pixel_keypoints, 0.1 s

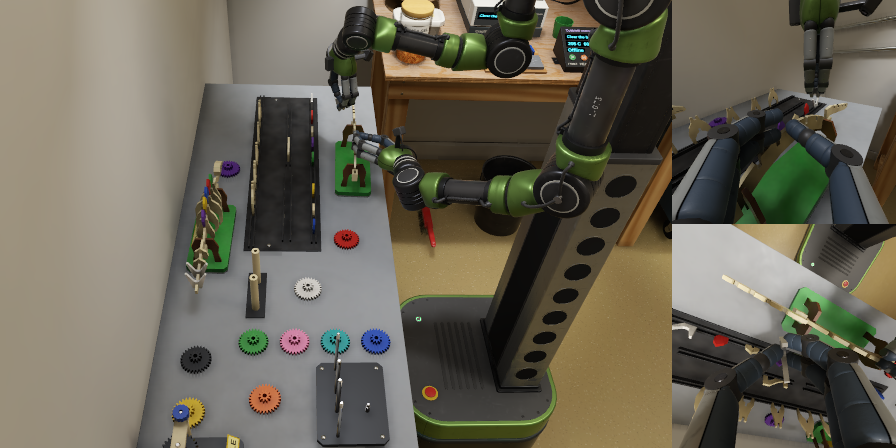R 15 -314 1627, 0 75 66, 54 55 -64, 0, tips 0 -9 144, 12 8 146, -12 7 146. L 60 -209 1539, -70 -48 53, 70 -34 62, 3, tips 0 11 146, 12 -10 147, -12 -10 146. Base. Camera 1945, 5 -69 -72

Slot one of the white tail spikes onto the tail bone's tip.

R516234526514295525515300524t500515492i500487494m500487494 L560405501526373500521376503t500500500i500500500m500501500 B500500500
